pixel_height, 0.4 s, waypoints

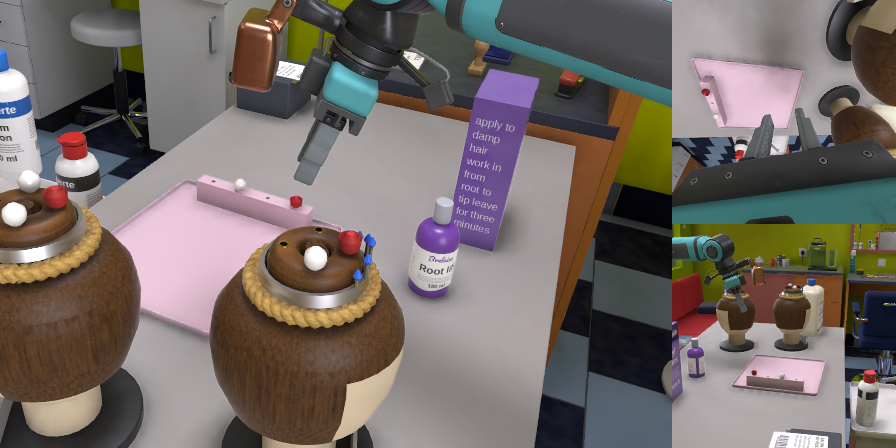R -2 328 627, -34 94 1, -4 -1 -100, 31. Camera 549, 5 54 84, 100 -8 0

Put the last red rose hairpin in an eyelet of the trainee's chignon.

R301165136501500500500
